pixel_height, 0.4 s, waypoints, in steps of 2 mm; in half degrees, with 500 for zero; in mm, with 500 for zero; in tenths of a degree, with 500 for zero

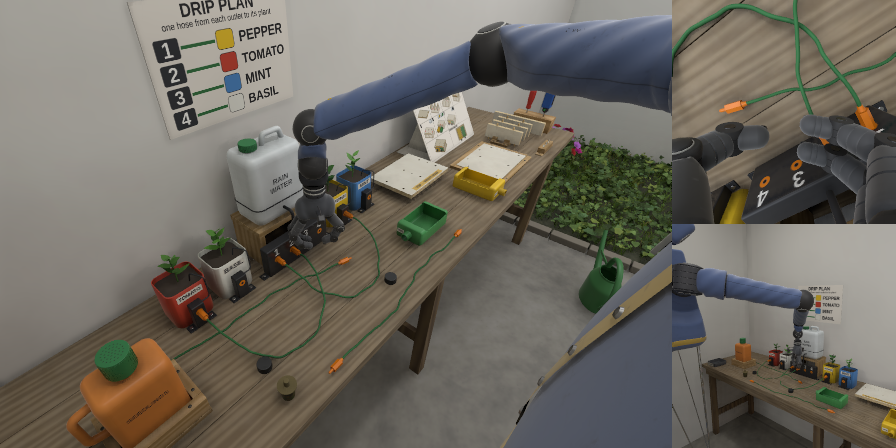R -68 717 830, -1 100 0, -98 -1 -20, 29, tips 0 -26 159, 15 25 160, -15 25 160. Base. Camera 1566, -1 61 79, 100 2 0

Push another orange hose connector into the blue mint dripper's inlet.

R320241424500536500501t500500500i500500500m500500500 B500500500
